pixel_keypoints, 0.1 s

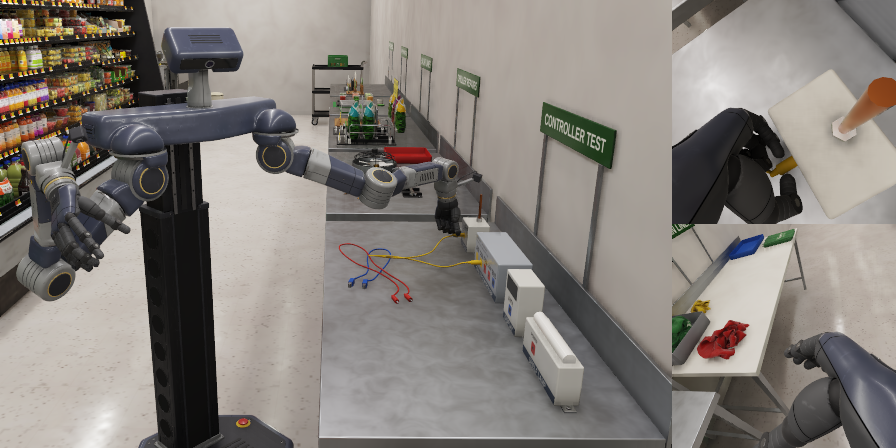R -408 32 1181, 77 62 16, -13 39 -91, 96, tips 15 -12 123, 21 106 124, 4 106 125, -13 107 122, -28 104 102. L 391 45 2109, 17 98 -14, -6 -14 -99, 10, tips 18 -29 107, 18 -65 108, 6 -44 74, -10 -40 66, -21 -40 59. Base. Camera 706, 1 -95 -30

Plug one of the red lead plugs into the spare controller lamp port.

R220463500289506500261546500 L611459500619513503618514498t500500500i500500500m500500500r500500500l500501501
